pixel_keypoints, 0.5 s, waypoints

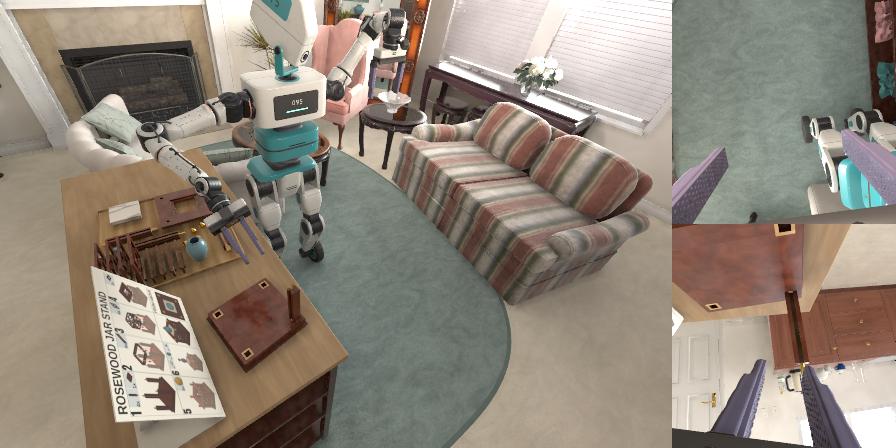R -244 92 921, 58 80 -15, 80 -53 27, 40. L 197 -545 1290, -6 74 67, -82 34 -45, 128. Base. Camera 1716, 6 -74 -67

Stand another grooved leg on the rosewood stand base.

R360467538369522598386513575 B500500500
